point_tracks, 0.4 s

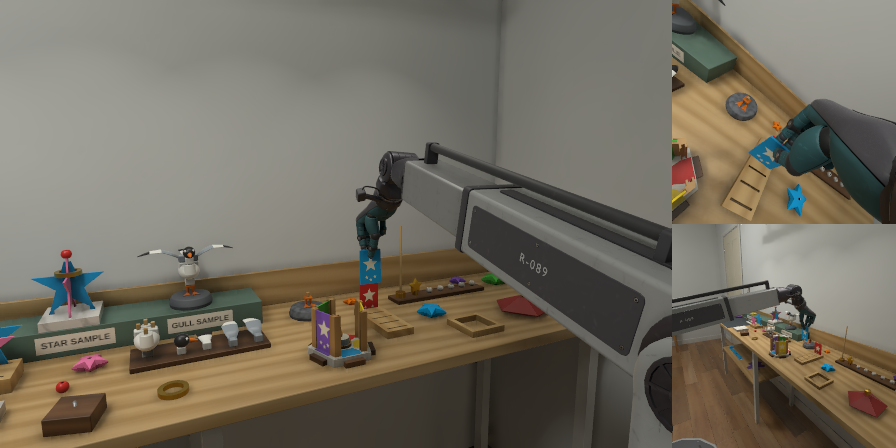R 79 67 1047, 2 99 15, -41 -13 90, 0, tips 15 40 122, 24 54 121, 6 53 123, -8 29 69, -17 30 59. Base. Camera 1216, -2 -99 -15
0: (367.6, 201.0, 1.028)
1: (370.1, 251.8, 1.038)
2: (366.1, 250.2, 1.056)
3: (0.015, 0.040, 0.122)
4: (0.024, 0.054, 0.121)
5: (0.006, 0.053, 0.123)
6: (-0.008, 0.029, 0.069)
7: (-0.017, 0.030, 0.059)
base: (0.000, 0.000, 0.000)

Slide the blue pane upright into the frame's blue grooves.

0: (357.6, 197.1, 0.929)
1: (360.2, 253.4, 0.937)
2: (355.9, 251.7, 0.955)
3: (0.017, 0.053, 0.116)
4: (0.023, 0.048, 0.119)
5: (0.005, 0.044, 0.119)
6: (-0.008, 0.029, 0.065)
7: (-0.017, 0.031, 0.057)
